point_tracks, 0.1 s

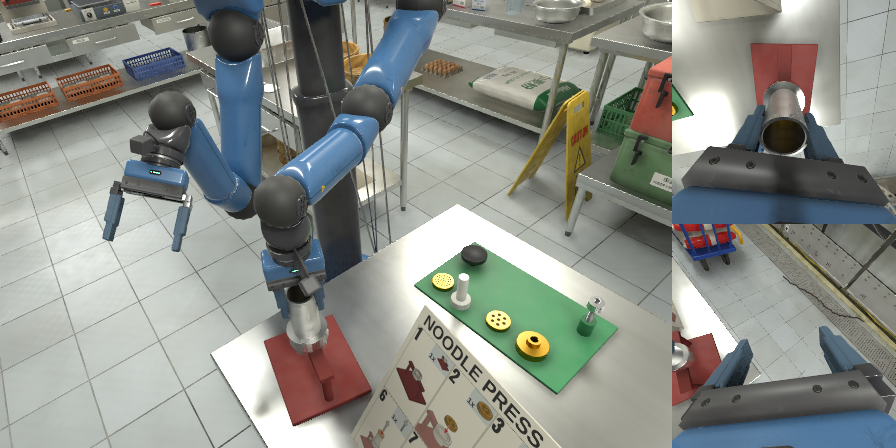R -316 24 714, -14 97 -19, -96 -18 -21, 94. L -59 140 757, 9 77 63, -97 21 -12, 52. Base. Camera 780, -9 -77 -63
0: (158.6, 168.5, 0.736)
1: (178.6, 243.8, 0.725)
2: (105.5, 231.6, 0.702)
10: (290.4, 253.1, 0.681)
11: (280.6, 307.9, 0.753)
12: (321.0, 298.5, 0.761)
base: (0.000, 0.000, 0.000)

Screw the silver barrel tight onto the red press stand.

0: (158.8, 168.3, 0.736)
1: (178.7, 243.6, 0.725)
2: (105.7, 231.5, 0.702)
10: (291.1, 253.7, 0.683)
11: (277.7, 308.4, 0.755)
12: (325.0, 298.8, 0.763)
